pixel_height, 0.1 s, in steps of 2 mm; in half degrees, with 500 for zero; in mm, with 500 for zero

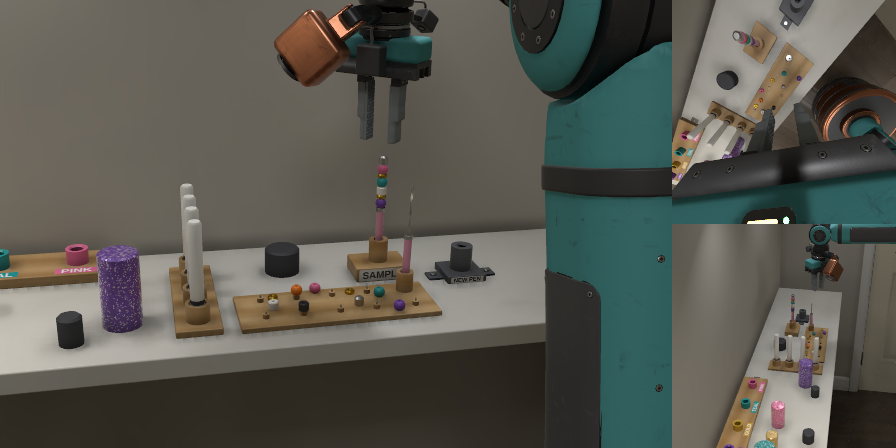R 61 251 1033, 0 100 0, 88 0 -48, 28. Camera 1256, 1 34 94, 100 -2 0

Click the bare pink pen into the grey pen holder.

R402140493500476500500
